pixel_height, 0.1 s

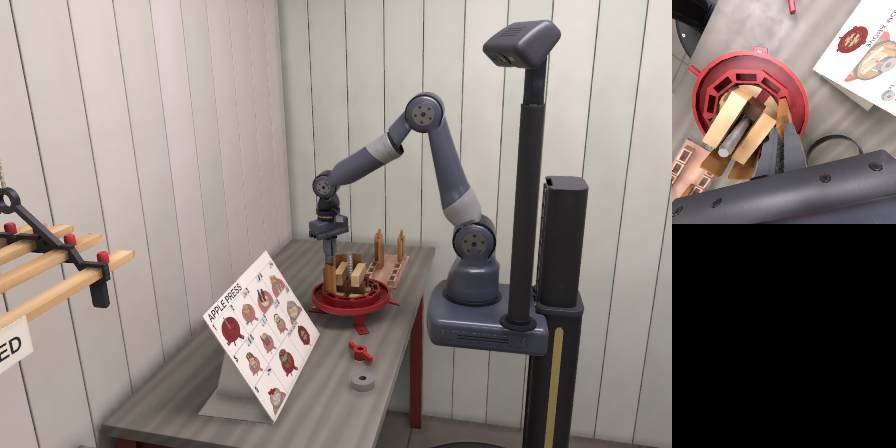R -37 609 1569, 1 100 0, -78 1 -62, 5. Base. Camera 817, -1 31 95, 100 3 0

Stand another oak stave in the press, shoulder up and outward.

R330258207500500501495 B500500500
